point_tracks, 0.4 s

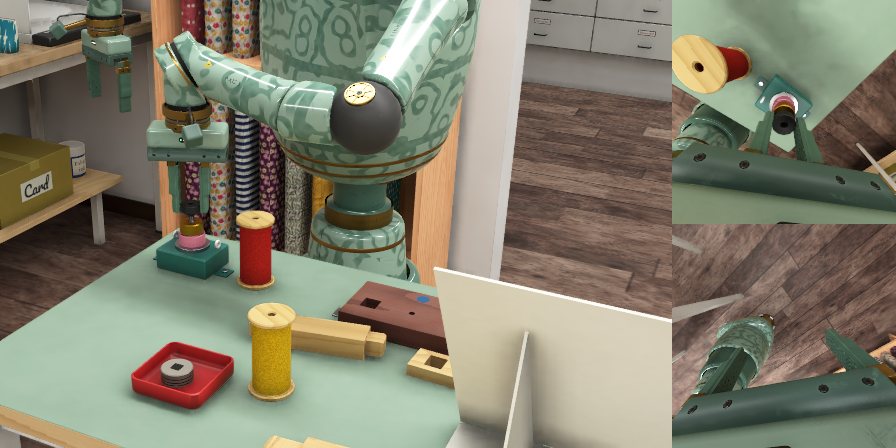R -423 -236 1736, -3 92 40, -63 -33 70, 110. L -215 -31 1372, -3 91 40, -100 -3 0, 29. Base. Camera 1432, 3 -92 -40
0: (104.4, 32.7, 1.688)
1: (125.3, 105.0, 1.691)
2: (93.3, 88.9, 1.782)
10: (186.9, 124.6, 1.324)
11: (173.1, 201.8, 1.372)
12: (206.4, 202.8, 1.372)
base: (0.000, 0.000, 0.000)

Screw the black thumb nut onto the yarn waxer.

0: (104.3, 32.8, 1.688)
1: (125.3, 105.0, 1.691)
2: (93.2, 88.9, 1.782)
10: (187.2, 131.3, 1.328)
11: (176.7, 208.1, 1.376)
12: (203.3, 208.9, 1.376)
base: (0.000, 0.000, -0.001)
